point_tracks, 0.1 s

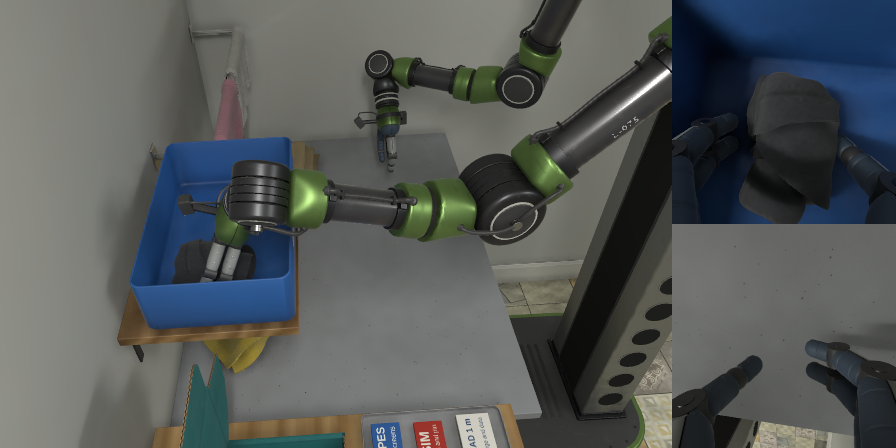R 137 -164 1489, 5 83 55, -12 -54 83, 39, tips 0 -29 145, 12 28 146, -12 28 146. L -194 64 899, -43 67 60, -5 -68 73, 84, tips 0 51 145, 12 -50 147, -12 -50 147. Base. Camera 1001, -3 -73 -68
0: (387.2, 117.1, 1.423)
1: (389.7, 165.3, 1.464)
2: (385.1, 155.1, 1.514)
3: (0.000, -0.029, 0.145)
4: (0.012, 0.028, 0.146)
5: (-0.012, 0.028, 0.146)
10: (236.5, 211.8, 0.826)
11: (215.5, 240.6, 0.937)
12: (208.1, 289.2, 0.861)
13: (0.000, 0.051, 0.145)
14: (0.012, -0.050, 0.147)
15: (-0.012, -0.050, 0.147)
base: (0.000, 0.000, 0.000)

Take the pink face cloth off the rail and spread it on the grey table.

10: (236.6, 211.0, 0.825)
11: (215.7, 239.2, 0.937)
12: (208.0, 289.5, 0.858)
13: (0.000, 0.053, 0.145)
14: (0.012, -0.052, 0.147)
15: (-0.012, -0.052, 0.147)
